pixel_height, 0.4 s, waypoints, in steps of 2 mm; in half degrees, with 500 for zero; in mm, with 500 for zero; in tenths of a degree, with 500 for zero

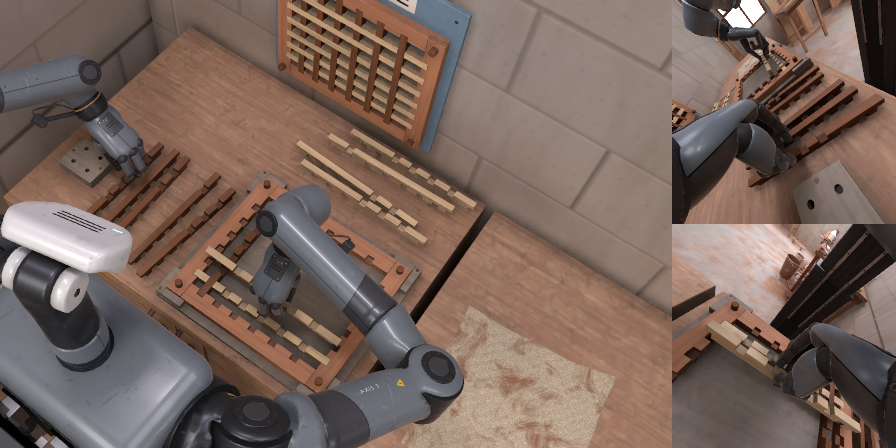R -6 1324 571, 8 99 7, -57 11 -82, 7, tips 17 35 123, 25 59 125, 6 59 124, -14 42 56. L -334 1348 860, 4 100 -3, -81 5 58, 18, tips 16 -29 124, 25 -64 125, 6 -64 125, -13 -40 66. Base. Camera 2264, 6 87 49, 100 -7 0

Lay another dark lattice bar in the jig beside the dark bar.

R283303464497497499493t507536482i498477489m500484492r500500501 L124172452500500500501t500500500m500500500r500500500 B500500500
